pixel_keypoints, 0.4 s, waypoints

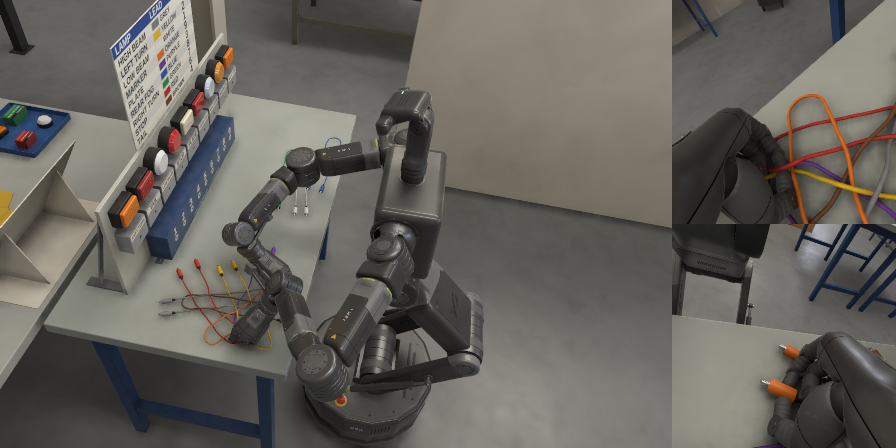R -165 167 1612, 8 51 85, 81 47 -36, 0, tips 18 35 105, 19 57 106, 6 44 67, -9 40 59, -21 40 54. L -267 307 1472, -33 50 80, 57 -57 59, 0, tips 19 -38 104, 20 -51 105, 6 -45 62, -10 -43 56, -22 -42 51. Base. Camera 1299, 8 -68 -73

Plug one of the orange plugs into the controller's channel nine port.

R439550501445575500448578502t502517491i504484490m500501496r499502497l500501498 L412642501406661501401669501t502478487i505520485m500500500r500500500l500500500 B500500500
